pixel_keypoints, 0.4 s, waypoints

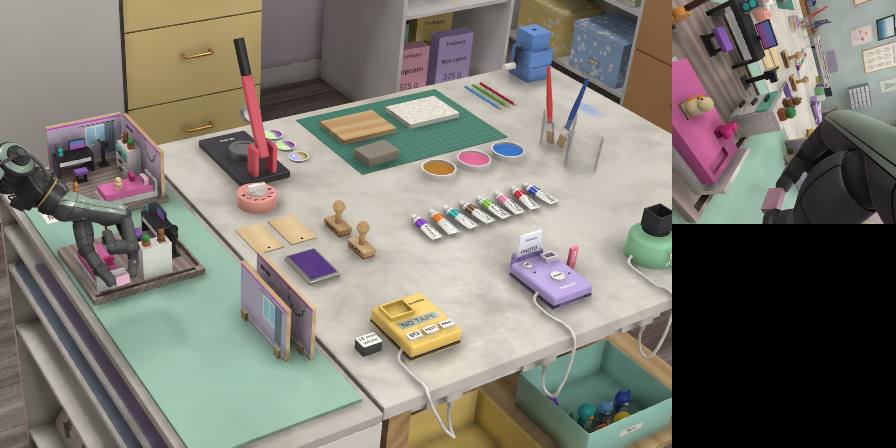R -379 84 1916, 33 94 6, 85 -32 42, 10, tips 20 35 149, 21 76 150, 8 53 80, -13 50 72. Camera 1951, 5 -85 -53

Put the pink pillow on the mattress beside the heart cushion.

R243449525261544524272539521t501507498i501493498m500500500r500499501
